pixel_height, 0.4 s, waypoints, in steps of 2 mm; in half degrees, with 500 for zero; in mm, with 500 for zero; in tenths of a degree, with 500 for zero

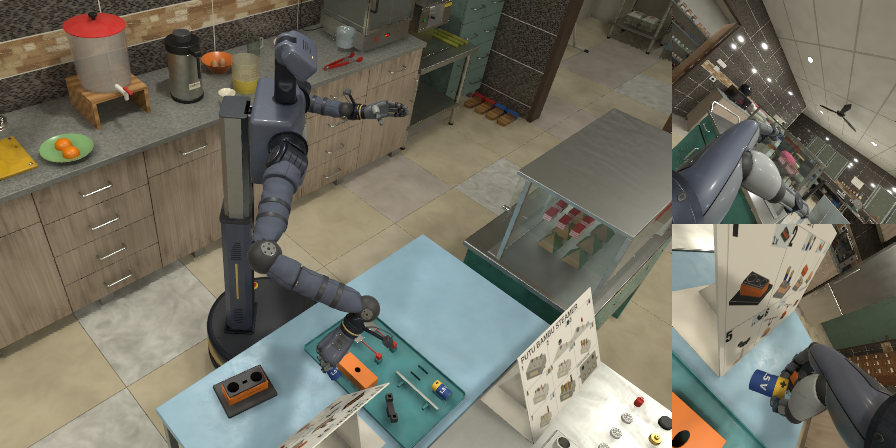R 104 1383 937, -19 96 23, -60 7 -80, 15, tips 15 25 124, 15 66 125, 6 43 66, -9 41 59, -20 37 55. L 327 1138 1929, 51 -8 -86, -80 33 -50, 96, tips 15 12 123, 21 -106 124, 4 -106 125, -13 -107 122, -28 -104 102. Base. Camera 2308, 6 67 74, 100 -9 0

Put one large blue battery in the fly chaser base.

R294370463516492527485t501521494i503481494m500500500r500499500l501500500 L392115585 B500500500
